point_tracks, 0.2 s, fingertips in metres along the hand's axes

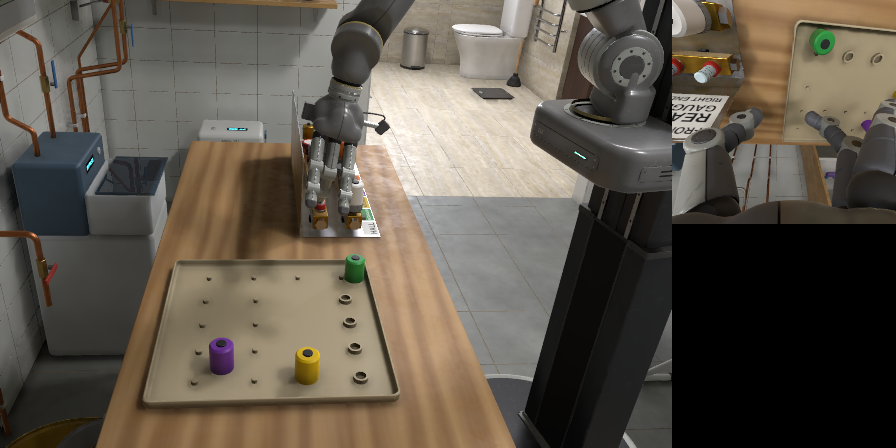R -34 -77 1205, -27 88 39, 13 43 -89, 58, tips 0 -42 176, 30 122 159, 0 40 178, -30 125 157. Base. Camera 677, 6 -88 -47
0: (333.8, 124.8, 1.159)
1: (315.1, 175.9, 1.240)
2: (319.5, 191.1, 1.171)
3 thumb: (0.000, -0.042, 0.176)
4 index: (0.030, 0.122, 0.159)
5 middle: (0.000, 0.040, 0.178)
6 ring: (-0.030, 0.125, 0.157)
base: (0.000, 0.000, 0.000)

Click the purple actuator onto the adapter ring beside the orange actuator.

0: (323.4, 136.0, 1.117)
1: (305.3, 188.1, 1.199)
2: (309.7, 204.9, 1.129)
3 thumb: (0.000, -0.041, 0.176)
4 index: (0.030, 0.126, 0.156)
6 ring: (-0.030, 0.124, 0.158)
